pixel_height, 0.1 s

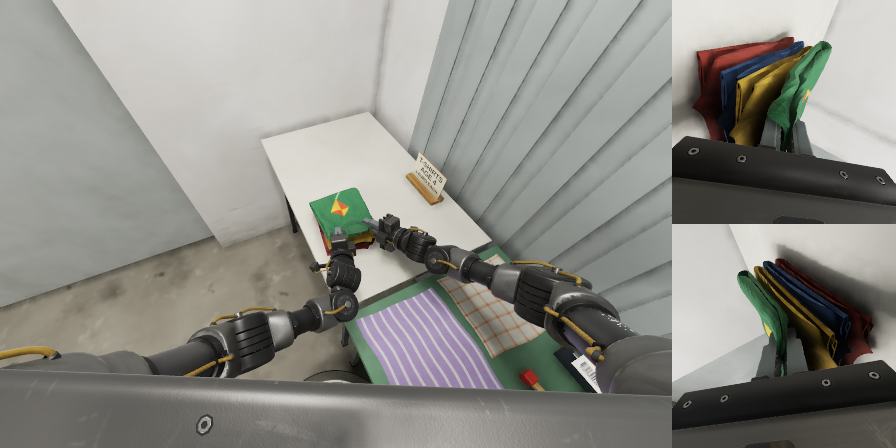R 105 709 519, -66 34 67, 13 93 -35, 8. L 8 708 481, -6 36 93, -14 -93 35, 9. Base. Head 2 54. Camera 790, 0 81 59, 100 0 0

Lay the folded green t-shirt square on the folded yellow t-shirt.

R366223079500500500498 L338233078499500500498 B500500500 E499500
